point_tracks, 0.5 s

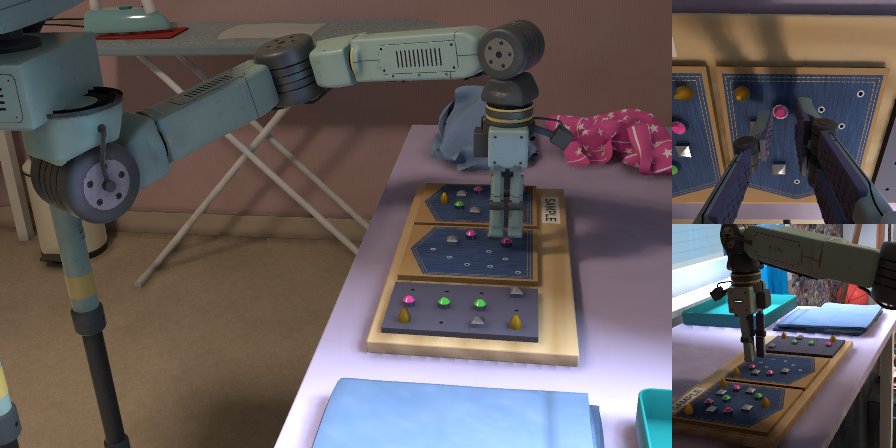R 244 -5 1187, 6 91 40, -20 40 -89, 21. Camera 556, -6 -91 -40
0: (507.5, 139.5, 1.139)
1: (505.4, 213.9, 1.205)
2: (504.8, 225.3, 1.169)

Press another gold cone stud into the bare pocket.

0: (475.2, 150.1, 1.076)
1: (474.8, 227.4, 1.144)
2: (473.0, 241.1, 1.104)
